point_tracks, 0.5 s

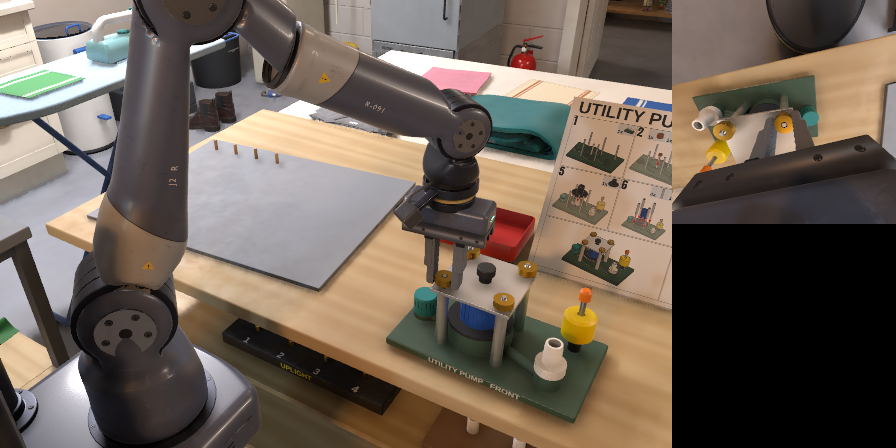R 149 71 851, 4 85 53, -88 -22 42, 24. Base. Camera 651, -4 -85 -53
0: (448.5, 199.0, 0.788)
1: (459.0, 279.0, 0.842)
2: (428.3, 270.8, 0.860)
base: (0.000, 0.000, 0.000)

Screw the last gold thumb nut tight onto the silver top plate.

0: (448.0, 199.5, 0.789)
1: (457.3, 284.7, 0.833)
2: (429.3, 266.0, 0.872)
